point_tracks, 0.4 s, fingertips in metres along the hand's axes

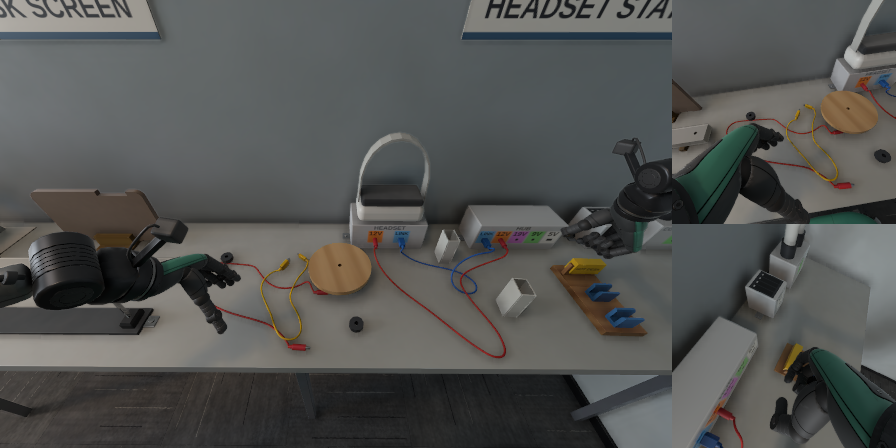R 524 38 563, -40 47 79, 91 33 26, 12, tips 17 28 106, 17 66 108, 7 44 74, -10 40 66, -21 39 59. L -194 134 448, 48 73 48, 18 46 -87, 96, tips 15 12 123, 21 -106 124, 4 -106 125, -13 -107 122, -28 -104 102. Base. Head 0 35. Camera 522, 0 -75 -66
0: (642.2, 213.3, 0.468)
1: (564.4, 237.8, 0.558)
2: (573.9, 242.3, 0.567)
3 thumb: (0.017, 0.028, 0.106)
4 index: (0.017, 0.066, 0.108)
5 middle: (0.007, 0.044, 0.074)
6 ring: (-0.010, 0.040, 0.066)
7 little: (-0.021, 0.039, 0.059)
10: (172.5, 253.2, 0.390)
11: (219.0, 324.5, 0.398)
12: (231.8, 277.2, 0.499)
13 thumb: (0.015, 0.012, 0.123)
14 index: (0.021, -0.106, 0.124)
15 middle: (0.004, -0.106, 0.125)
16 ring: (-0.013, -0.107, 0.122)
17 little: (-0.028, -0.104, 0.102)
base: (0.000, 0.000, 0.000)
head: (0.001, 0.612)

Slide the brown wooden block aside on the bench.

0: (654.7, 207.4, 0.449)
1: (585.7, 244.8, 0.538)
2: (599.1, 246.6, 0.541)
3 thumb: (0.017, 0.027, 0.106)
10: (172.4, 253.2, 0.390)
11: (219.0, 324.5, 0.398)
12: (231.8, 277.2, 0.499)
